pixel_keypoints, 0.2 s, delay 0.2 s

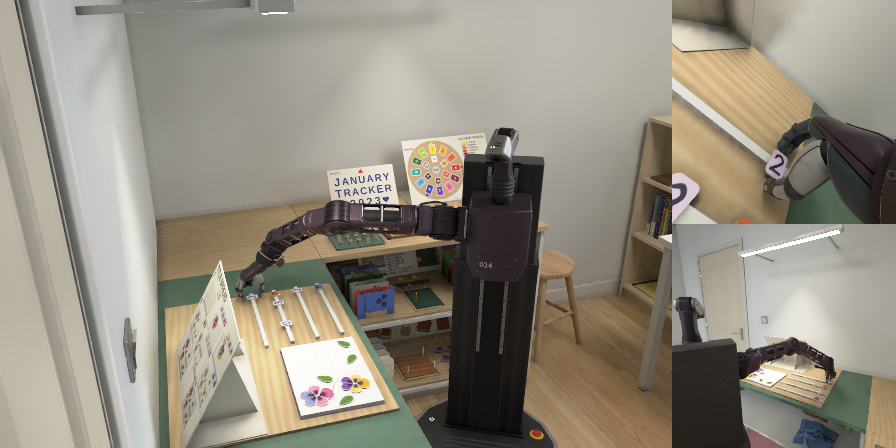R -275 233 2019, 2 94 33, -96 11 -25, 41, tips 12 13 104, 20 66 105, 5 67 105, -9 34 55, -18 33 50. Base. Camera 1819, -3 -92 -39

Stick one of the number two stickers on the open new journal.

R413555500423604499408607501t500506500i500495500m500495500r500500499l500500500 B500500500
